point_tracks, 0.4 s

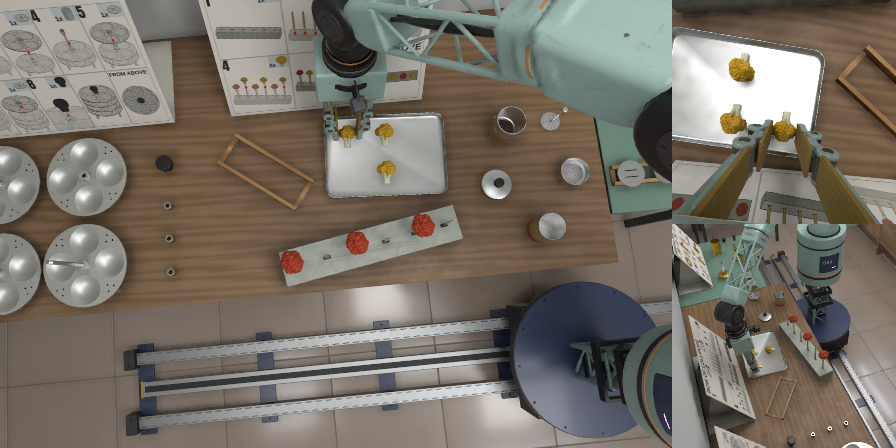R 24 -203 984, 1 31 95, -100 6 -1, 38. Base. Camera 1807, 0 -13 -99
0: (347.3, 94.8, 0.870)
1: (359.9, 126.3, 0.984)
2: (332.6, 127.8, 0.984)
base: (0.000, 0.000, 0.000)

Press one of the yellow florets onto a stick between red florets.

0: (349.1, 91.1, 0.846)
1: (359.3, 123.3, 0.962)
2: (333.1, 124.4, 0.960)
